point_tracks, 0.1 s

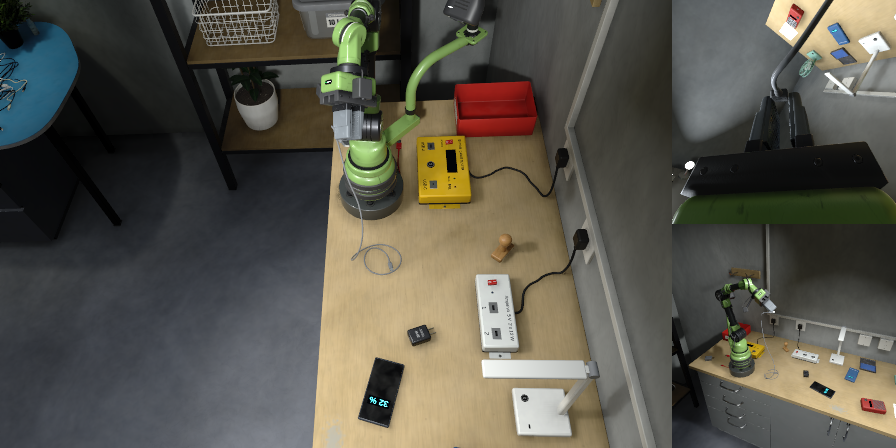R 22 -169 1039, -1 100 4, 77 -2 64, 14. Camera 1265, -10 -56 -82
0: (348.0, 66.5, 1.034)
1: (340.1, 131.2, 1.028)
2: (354.1, 132.8, 1.050)

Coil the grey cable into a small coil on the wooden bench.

0: (350.0, 82.2, 1.059)
1: (369.3, 143.5, 1.072)
2: (376.0, 140.4, 1.084)
